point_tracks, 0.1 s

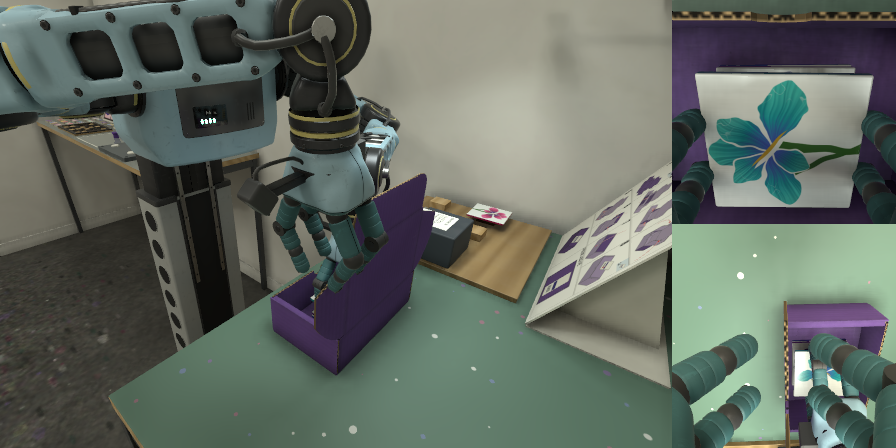R -7 41 365, 2 84 54, -77 -33 54, 30, tips 19 -23 131, 19 23 131, -19 23 131, -19 -23 131. L 23 120 573, -3 89 46, 64 -34 69, 89, tips 19 53 131, 19 -53 131, -19 -53 132, -19 52 132. Base. Camera 416, 3 -89 -45
0: (324.8, 155.8, 0.301)
1: (346.8, 270.0, 0.352)
2: (311.7, 251.9, 0.379)
3: (0.019, -0.023, 0.131)
4: (0.019, 0.023, 0.131)
5: (-0.019, 0.023, 0.131)
6: (-0.019, -0.023, 0.131)
10: (352.4, 231.4, 0.518)
11: (367.0, 278.5, 0.611)
12: (327.9, 309.6, 0.535)
13: (0.019, 0.053, 0.131)
14: (0.019, -0.053, 0.131)
15: (-0.019, -0.053, 0.132)
16: (-0.019, 0.052, 0.132)
base: (0.000, 0.000, 0.000)

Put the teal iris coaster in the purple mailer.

0: (324.7, 155.7, 0.301)
1: (346.5, 269.9, 0.352)
2: (311.6, 252.0, 0.379)
3: (0.019, -0.024, 0.131)
10: (351.3, 242.7, 0.528)
11: (363.7, 289.4, 0.616)
12: (330.4, 316.8, 0.550)
13: (0.019, 0.041, 0.132)
14: (0.019, -0.033, 0.132)
15: (-0.019, -0.034, 0.133)
16: (-0.019, 0.032, 0.133)
